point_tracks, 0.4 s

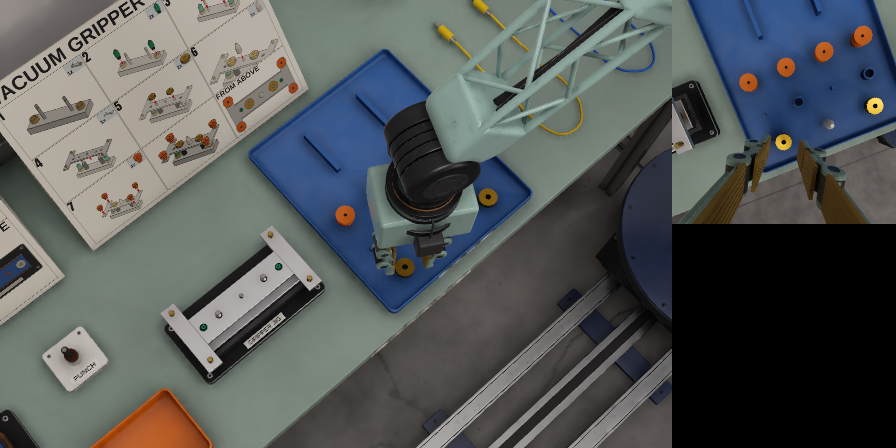R 102 44 1298, 0 36 93, 98 -18 7, 43. Base. Camera 1301, 0 -36 -93
0: (413.9, 223.9, 1.186)
1: (385.1, 258.5, 1.296)
2: (429.0, 250.4, 1.300)
base: (0.000, 0.000, 0.000)

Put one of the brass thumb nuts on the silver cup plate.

0: (412.2, 229.7, 1.205)
1: (383.9, 263.2, 1.314)
2: (427.1, 255.4, 1.319)
